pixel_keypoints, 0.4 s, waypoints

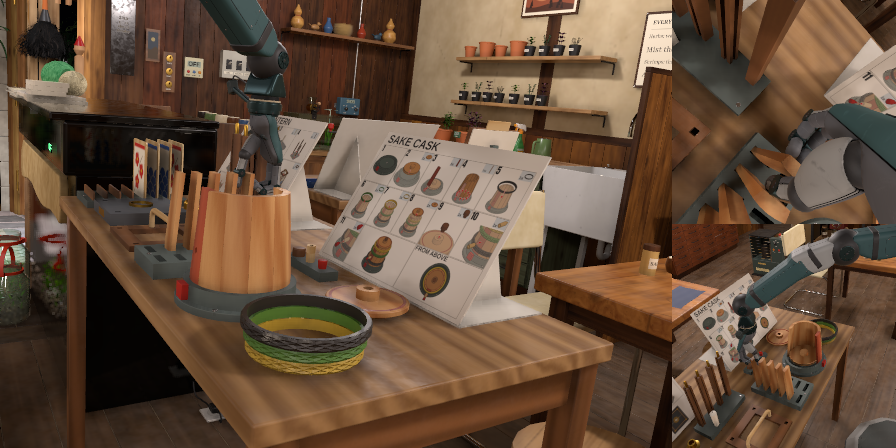R -184 -78 1158, -58 80 -16, 62 56 55, 12, tips 16 45 123, 23 71 99, 5 74 105. Base. Camera 323, 9 -98 -20

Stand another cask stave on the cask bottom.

R441365500399432502408443498t501508497i500499500m500500500
